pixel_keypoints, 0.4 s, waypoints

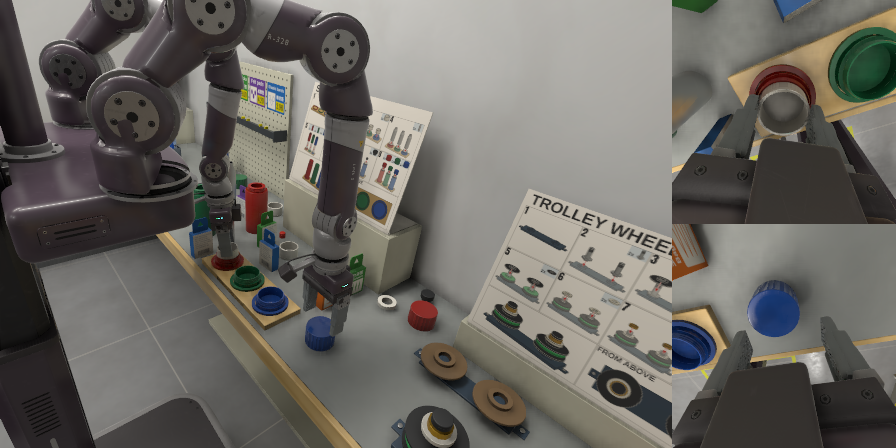R -27 188 753, -11 88 46, 65 41 -63, 76. L -289 58 977, -1 88 48, 17 47 -87, 53. Base. Camera 598, 10 -88 -46

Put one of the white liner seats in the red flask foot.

R492563500 L385475505390546508392526501 B500500500
